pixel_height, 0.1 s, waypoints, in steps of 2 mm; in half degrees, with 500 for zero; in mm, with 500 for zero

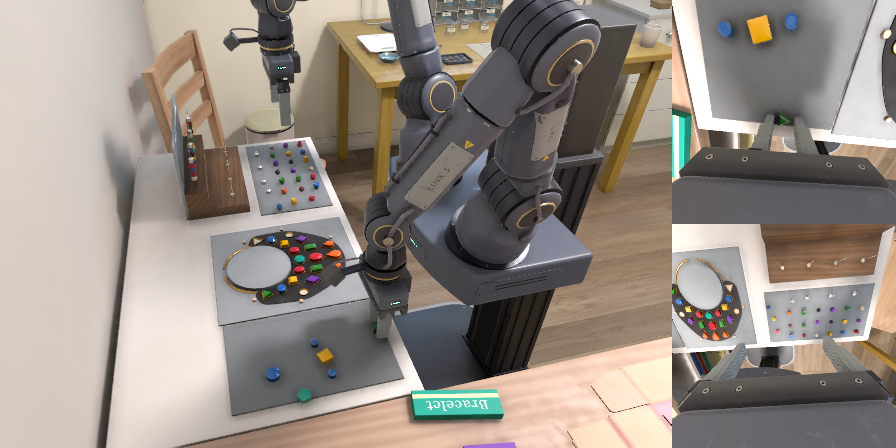R -117 463 1012, 0 100 0, -26 0 97, 110. L 77 677 602, 0 100 0, -28 0 96, 28. Camera 1497, 0 61 79, 100 0 0

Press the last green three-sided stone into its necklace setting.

R279107517 L378322410500500499472
